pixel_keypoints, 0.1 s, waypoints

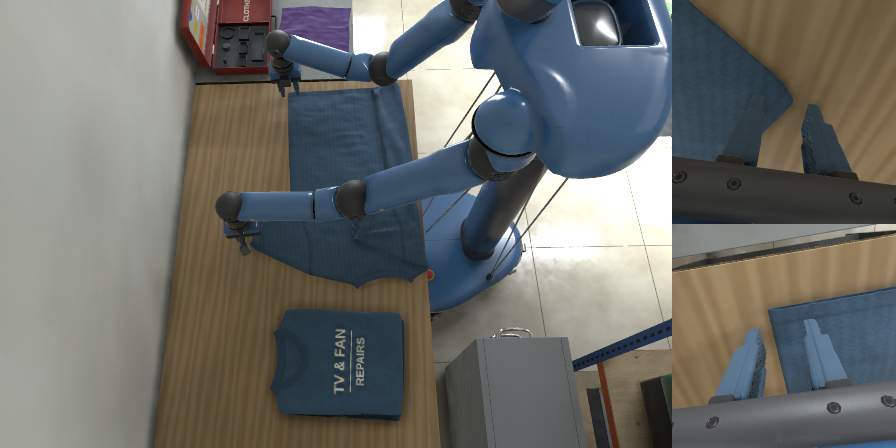R -150 -437 1777, 8 39 92, 100 -8 -6, 37. L -250 44 1577, 8 39 92, -99 11 5, 36. Base. Camera 1499, -3 -39 -92

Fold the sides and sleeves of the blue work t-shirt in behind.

R448269508 L405500508406524507424521508 B500500500
